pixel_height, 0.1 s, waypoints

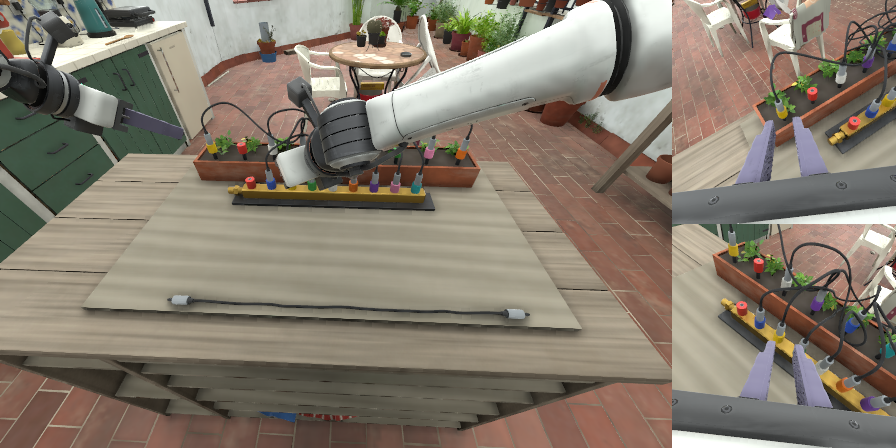R -69 304 439, -32 66 68, 87 -6 48, 25. L -352 246 517, 30 65 70, 89 7 -45, 25. Base. Head 0 46. Camera 434, 0 72 70, 100 0 0

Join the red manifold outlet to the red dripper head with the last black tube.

R324182132487488480500 L157135200486514520500 B500500500 E501500
